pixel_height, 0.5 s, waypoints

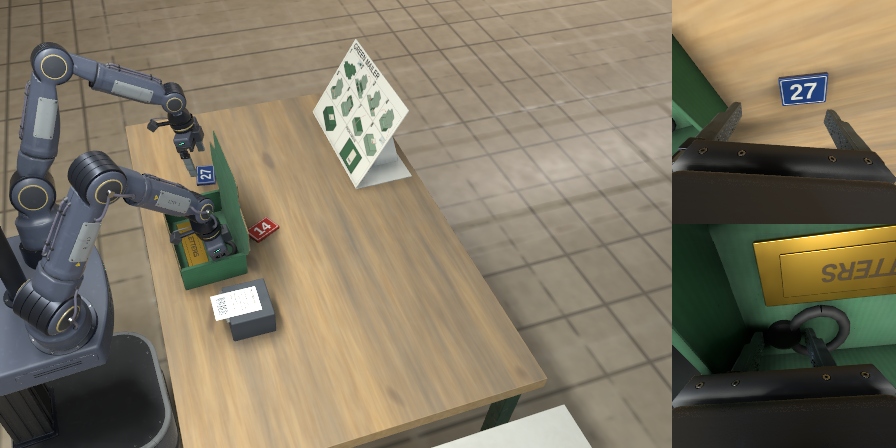R -267 1330 1153, 22 97 9, -36 0 93, 53. L -384 1253 1478, 18 98 -1, 4 0 100, 108. Base. Camera 1350, 2 72 70, 100 -3 0

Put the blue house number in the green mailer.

R216233132498487501473 L203160061501476501500 B500500500
